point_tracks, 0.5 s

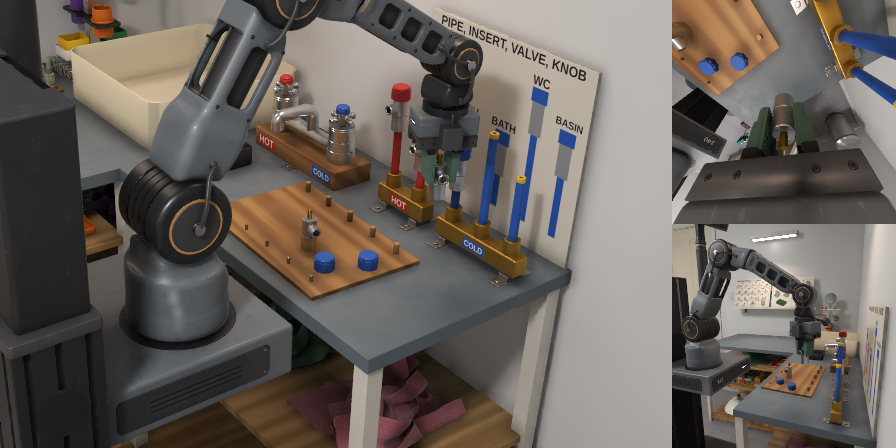R 159 -82 1639, -5 87 49, 98 -6 21, 24. Base. Camera 1667, 5 -87 -48
0: (445.3, 98.3, 1.581)
1: (424.1, 171.0, 1.635)
2: (451.3, 169.5, 1.644)
base: (0.000, 0.000, 0.000)

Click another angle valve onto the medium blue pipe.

0: (505.0, 73.6, 1.543)
1: (484.8, 145.3, 1.609)
2: (504.7, 150.7, 1.595)
